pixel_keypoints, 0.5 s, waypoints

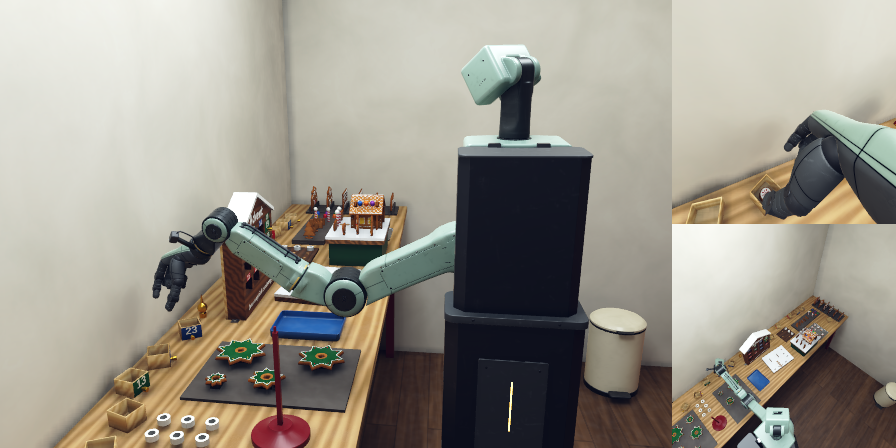R -438 188 1484, -33 95 2, -59 -21 78, 49, tips 20 10 149, 19 104 150, 8 52 89, -13 49 79. Base. Camera 1611, -2 -96 -28

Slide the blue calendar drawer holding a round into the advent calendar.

R365605516342670521341654522t500500500i500498500m500500500r500500501 B500500500
